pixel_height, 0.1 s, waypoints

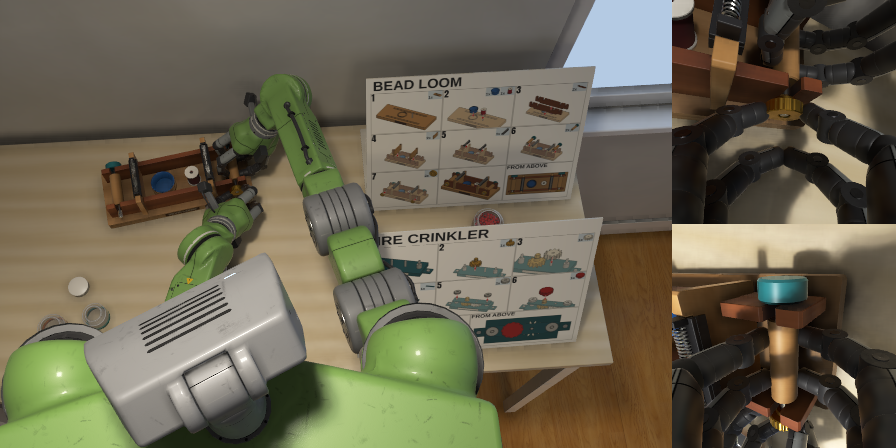R -212 1422 699, -48 87 -11, 84 50 20, 15, tips 18 -16 145, 18 16 146, -18 15 145, -18 -16 145. L -194 1433 625, 13 70 70, 90 -37 21, 21, tips 18 18 145, 18 -19 146, -18 -6 142, -18 6 142. Base. Camera 1469, 0 93 37, 100 0 0

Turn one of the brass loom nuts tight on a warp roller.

R232165043500500499486t500521490i500472486m500473487r500529485 L237199034484500569486t500484494i500522491m500512494r500488494 B499501500
